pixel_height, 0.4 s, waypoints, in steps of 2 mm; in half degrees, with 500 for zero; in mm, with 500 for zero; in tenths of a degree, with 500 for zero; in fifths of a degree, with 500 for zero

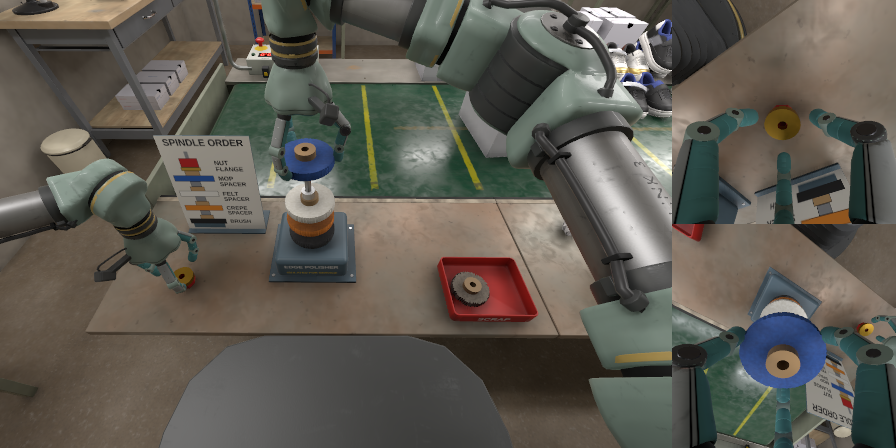R -53 305 408, 0 100 0, -100 0 -1, 92, tips 0 -56 147, 47 26 147, -46 26 147. L -341 545 321, 0 100 0, -100 0 -1, 66, tips 0 41 147, 36 -21 147, -35 -20 146. Base. Head 0 50. Camera 1384, 0 77 64, 100 0 0

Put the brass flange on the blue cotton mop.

R303156536500500500485t500512499i479489497m522491497 L175270420500500500499t500500500i500500500m500500500 E500499
